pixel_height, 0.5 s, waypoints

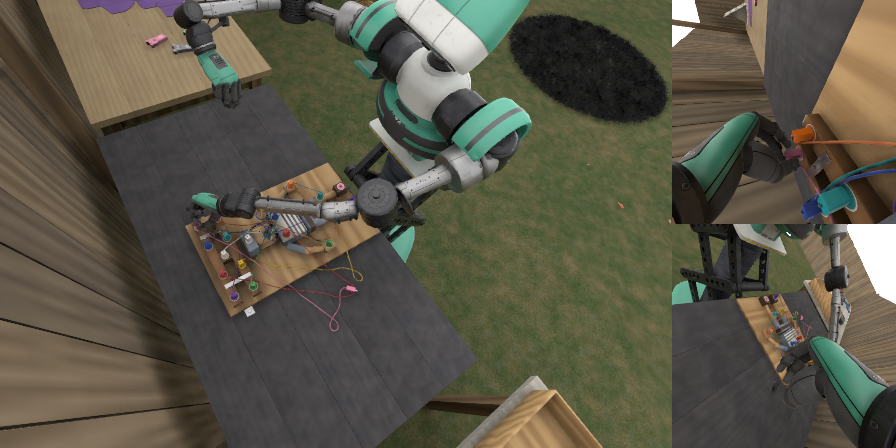R -233 704 749, -11 98 -17, 83 0 -56, 11, tips 22 31 124, 21 63 126, 5 50 120, -9 33 67, -20 34 60. L -301 880 443, -58 71 -40, 57 -1 -82, 9, tips 21 -30 125, 21 -64 125, 5 -44 115, -9 -33 67, -20 -34 60. Base. Camera 928, 11 88 46, 99 -12 0

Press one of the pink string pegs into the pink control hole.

R227101224500500500501t500500500i500500500m500500500r500500500l501500500 L198223037500500500501t500500500i500500500m500500500r500500501l501500500 B500500500
